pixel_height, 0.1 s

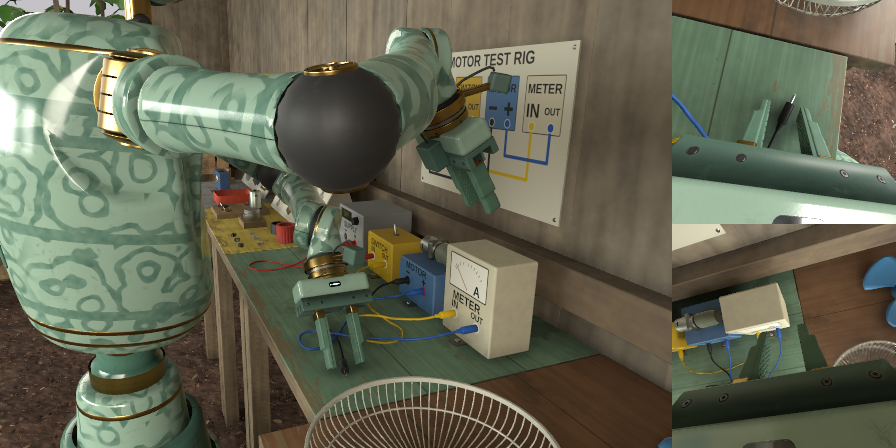R 198 151 694, 48 86 18, 35 0 -94, 34. L 14 390 688, 20 81 -55, -94 1 -34, 34. Base. Camera 406, 0 26 97, 100 0 0

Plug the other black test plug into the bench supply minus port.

R479198256 L344357017500499500466 B500500500
